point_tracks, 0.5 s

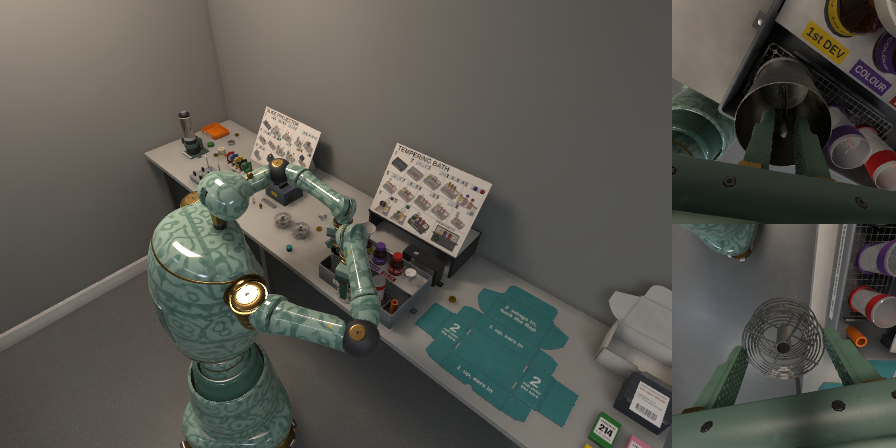R 44 195 1266, -1 76 65, 49 -57 66, 76. L 24 100 1504, 0 76 66, 92 26 -30, 20. Base. Camera 2008, 0 -76 -65
0: (350.2, 258.4, 1.188)
1: (341.5, 295.6, 1.234)
2: (355.9, 275.1, 1.298)
10: (342.0, 225.6, 1.426)
11: (346.5, 251.2, 1.498)
12: (336.6, 248.2, 1.510)
base: (0.000, 0.000, 0.000)

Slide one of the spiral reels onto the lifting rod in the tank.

0: (350.2, 258.3, 1.188)
1: (342.0, 294.8, 1.236)
2: (355.5, 275.6, 1.296)
10: (341.5, 218.5, 1.408)
11: (346.0, 244.8, 1.480)
12: (336.0, 241.8, 1.492)
